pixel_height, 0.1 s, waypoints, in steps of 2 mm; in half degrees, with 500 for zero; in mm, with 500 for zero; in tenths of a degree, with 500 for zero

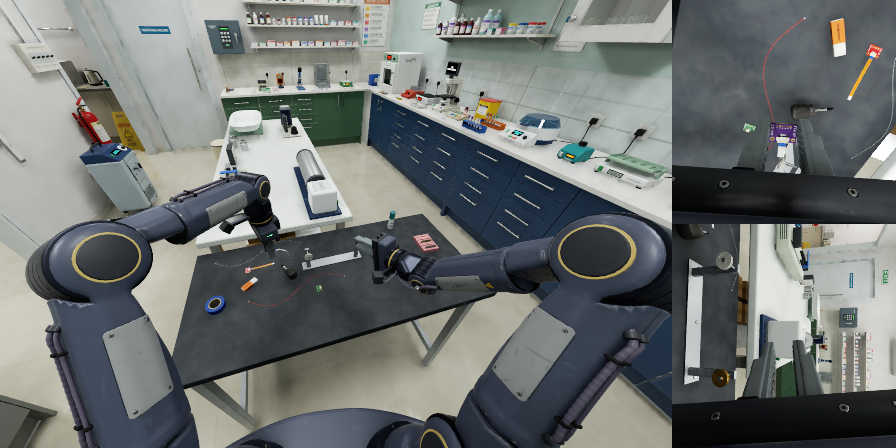R 72 484 492, -65 23 73, -16 -97 17, 16. L -203 502 475, 0 100 0, -58 0 82, 25. Base. Camera 1540, 0 64 77, 100 0 0

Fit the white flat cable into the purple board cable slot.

R361240529498500498500 L250248520500498500475 B500500500
